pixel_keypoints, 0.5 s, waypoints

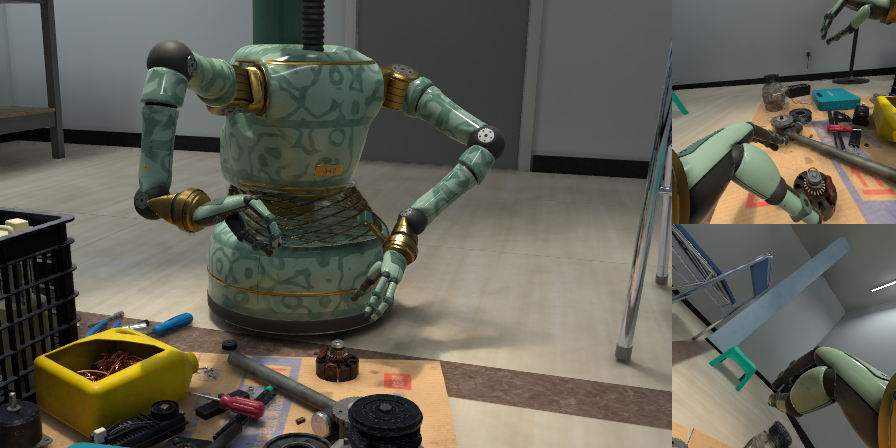R -94 30 1044, 66 74 -14, 62 -64 -45, 4, tips 13 31 104, 18 48 105, 3 48 105. L 47 142 1285, -62 78 -1, -23 -17 96, 81, tips 13 10 103, 18 -89 104, 3 -89 105. Camera 568, 1 -97 -24

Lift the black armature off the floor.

R381463505430560504438548506t500500500i500499500m500500500 L567559505
